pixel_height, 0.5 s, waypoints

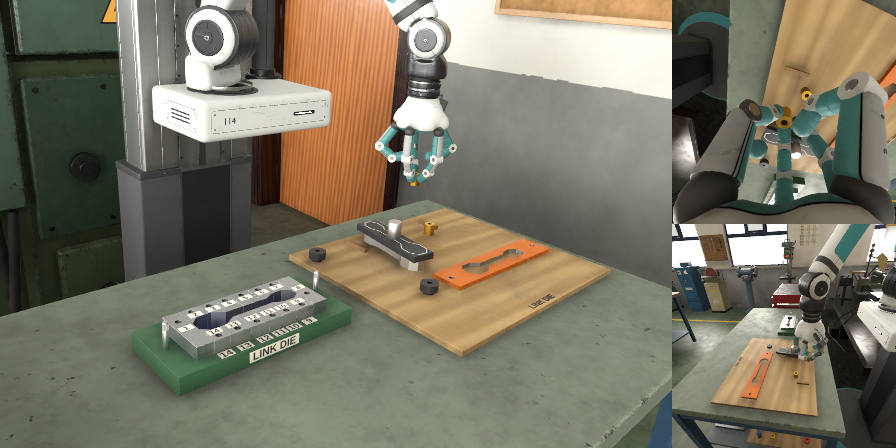R 175 331 1141, 1 100 0, 9 0 -100, 14, tips 0 -14 146, 26 -8 108, 9 13 147, -9 13 147, -25 -9 108. Base. Camera 457, 2 36 93, 100 -6 0

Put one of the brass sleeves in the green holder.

R376186128500567501486t500506497i500500500m492493495r508495496l500500500 B500500500
